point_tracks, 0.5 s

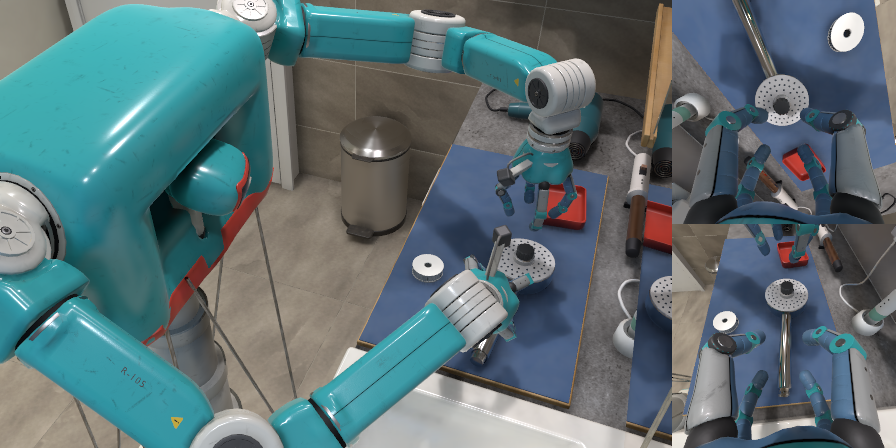R 221 101 949, 36 2 93, 43 88 -19, 57, tips 0 -35 123, 35 0 123, 0 35 123, -36 0 123. L 303 -21 1050, 2 75 66, -100 -5 8, 50, tips 0 32 123, 32 0 123, 0 -32 123, -32 0 123. Base. Camera 832, -2 -75 -66
0: (478.7, 302.4, 0.837)
1: (479.9, 270.3, 0.956)
2: (506.3, 320.1, 0.942)
3: (0.000, -0.035, 0.123)
4: (0.035, 0.000, 0.123)
5: (0.000, 0.035, 0.123)
6: (-0.036, 0.000, 0.123)
10: (545.7, 144.8, 0.971)
11: (508.0, 208.1, 1.053)
12: (554.4, 210.3, 1.047)
13: (0.000, 0.032, 0.123)
14: (0.032, 0.000, 0.123)
15: (0.000, -0.032, 0.123)
16: (-0.032, 0.000, 0.123)
base: (0.000, 0.000, 0.000)

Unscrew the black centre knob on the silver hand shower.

0: (478.8, 311.2, 0.856)
1: (480.6, 278.7, 0.975)
2: (506.2, 327.9, 0.960)
3: (0.000, -0.036, 0.123)
4: (0.036, 0.000, 0.124)
5: (0.000, 0.036, 0.124)
6: (-0.036, 0.000, 0.124)
10: (545.0, 151.6, 0.979)
11: (507.4, 211.8, 1.064)
12: (554.1, 218.3, 1.051)
